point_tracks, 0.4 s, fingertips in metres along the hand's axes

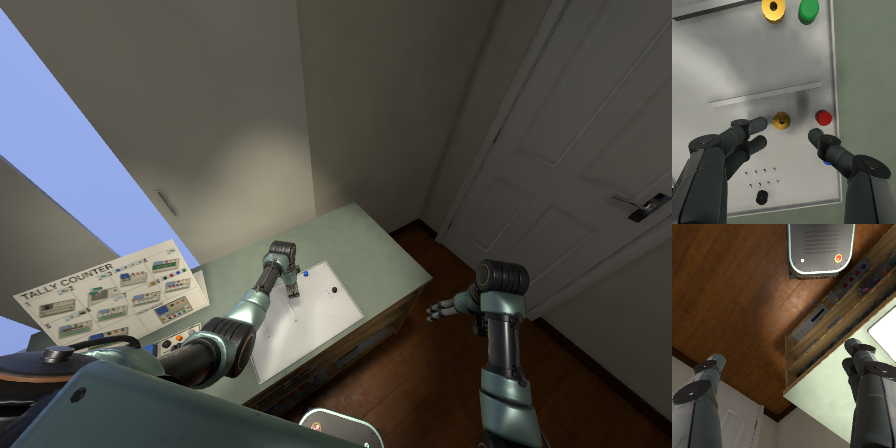R 346 275 638, 0 69 72, -97 -17 16, 126, tips 0 -75 146, 12 74 147, -12 74 147. L -173 253 895, 0 70 72, -30 -69 66, 45, tips 0 35 146, 12 -26 147, -12 -27 147. Base. Head 14 46. Camera 1664, 0 -69 -72
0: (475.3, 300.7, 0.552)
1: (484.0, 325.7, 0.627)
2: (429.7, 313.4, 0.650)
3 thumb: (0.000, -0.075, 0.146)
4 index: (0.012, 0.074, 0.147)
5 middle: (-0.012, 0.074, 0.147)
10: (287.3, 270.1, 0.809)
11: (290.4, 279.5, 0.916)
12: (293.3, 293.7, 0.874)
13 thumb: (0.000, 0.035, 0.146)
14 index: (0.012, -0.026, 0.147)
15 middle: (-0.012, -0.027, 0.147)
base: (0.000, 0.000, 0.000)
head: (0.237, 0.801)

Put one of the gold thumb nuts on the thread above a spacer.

0: (475.3, 300.6, 0.552)
1: (484.0, 325.6, 0.627)
2: (429.6, 313.3, 0.651)
10: (287.7, 271.4, 0.814)
11: (291.1, 282.3, 0.917)
12: (293.2, 292.9, 0.884)
13 thumb: (0.000, 0.027, 0.146)
14 index: (0.012, -0.022, 0.147)
15 middle: (-0.012, -0.023, 0.147)
